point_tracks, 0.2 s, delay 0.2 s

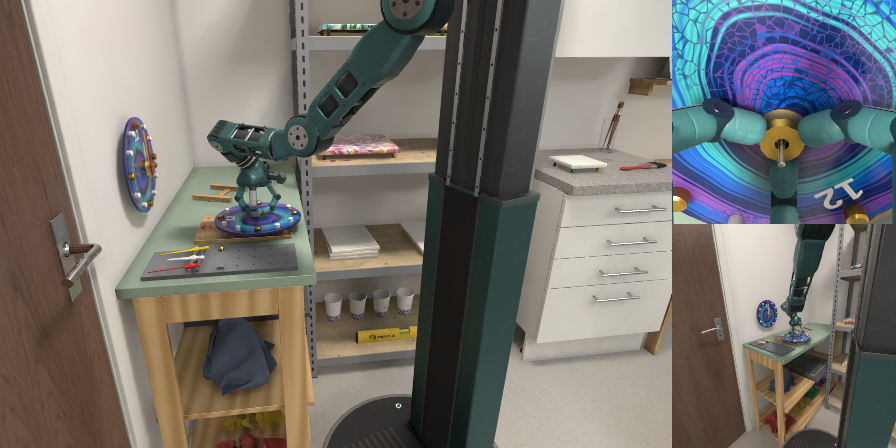R -221 -22 1209, 2 93 37, -85 21 -49, 23, tips 0 -21 137, 16 9 136, -17 10 137. Base. Camera 1330, 0 -93 -38
0: (252.9, 173.7, 1.164)
1: (263.7, 213.5, 1.219)
2: (249.4, 216.6, 1.198)
3: (0.000, -0.021, 0.137)
4: (0.016, 0.009, 0.136)
5: (-0.017, 0.010, 0.137)
base: (0.000, 0.000, 0.000)

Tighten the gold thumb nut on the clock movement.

0: (253.4, 173.9, 1.163)
1: (261.0, 212.6, 1.227)
2: (251.9, 218.1, 1.187)
3: (0.000, -0.023, 0.137)
4: (0.018, 0.010, 0.136)
5: (-0.018, 0.011, 0.136)
